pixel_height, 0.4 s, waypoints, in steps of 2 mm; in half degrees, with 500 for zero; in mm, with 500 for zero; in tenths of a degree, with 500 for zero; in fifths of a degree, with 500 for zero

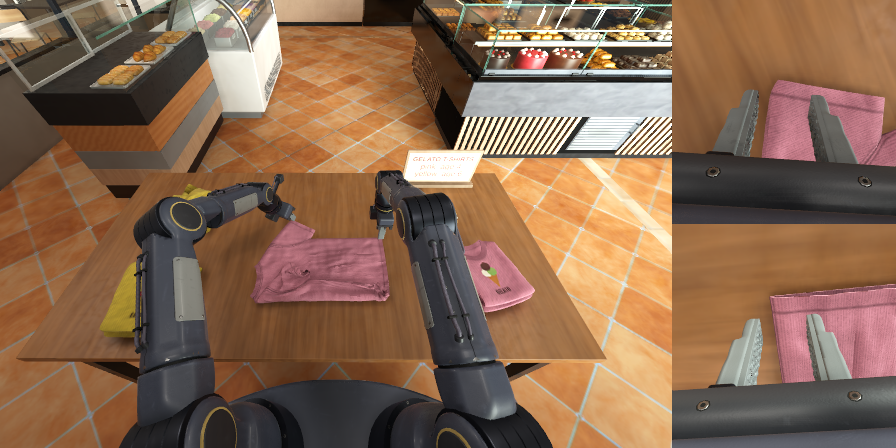R 156 740 612, 0 100 0, 1 0 -100, 33. L -178 732 680, 21 88 43, 90 0 -43, 38. Base. Head 0 49. Camera 1593, 0 75 66, 100 0 0

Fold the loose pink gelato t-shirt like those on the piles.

R379231423 L287215425499502501497 B500500500 E501500
